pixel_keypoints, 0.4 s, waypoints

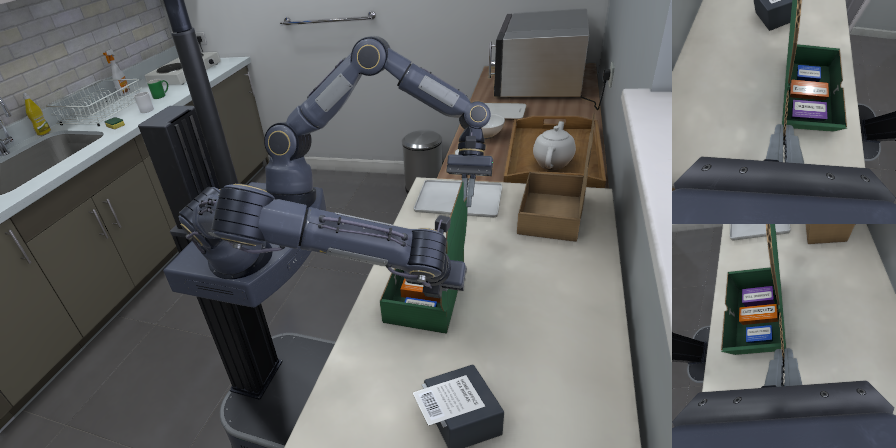R 223 128 1036, 32 35 88, 92 10 -37, 2. L 340 -56 1281, -9 100 2, -92 -9 37, 2. Base. Camera 899, -14 -82 -55

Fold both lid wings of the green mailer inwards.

R584562513598586504604589504 L623399504622467498628467503 B500501500
